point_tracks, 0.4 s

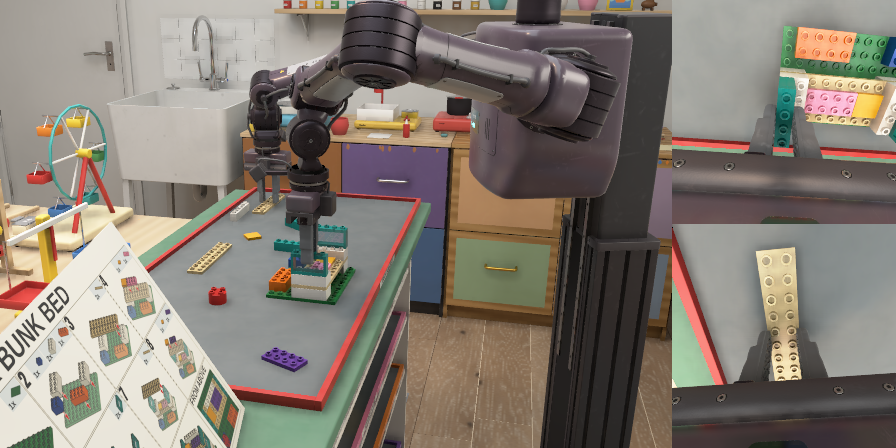R -171 -67 1791, 0 95 32, 97 8 -25, 25. L -46 53 1217, 0 95 32, 25 -31 92, 16. Base. Camera 530, 0 -95 -32
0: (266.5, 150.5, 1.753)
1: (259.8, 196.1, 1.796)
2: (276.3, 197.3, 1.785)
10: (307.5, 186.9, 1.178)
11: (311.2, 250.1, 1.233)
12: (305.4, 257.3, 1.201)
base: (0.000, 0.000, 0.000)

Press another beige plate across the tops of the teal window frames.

0: (266.4, 149.4, 1.751)
1: (261.5, 195.2, 1.793)
2: (274.3, 196.1, 1.785)
10: (307.3, 185.5, 1.178)
11: (312.2, 247.4, 1.239)
12: (304.1, 257.3, 1.193)
base: (0.000, 0.000, 0.001)
